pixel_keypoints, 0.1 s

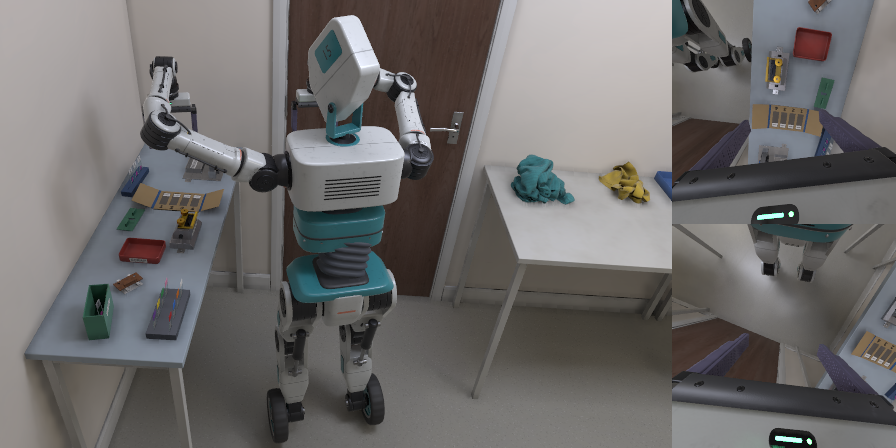R -78 -313 2011, -8 80 60, -96 9 -25, 128. L -533 -266 1869, -7 80 60, -96 9 -25, 128. Base. Camera 1262, 7 -80 -60

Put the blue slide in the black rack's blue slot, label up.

R479319500 L334328499 B499500524
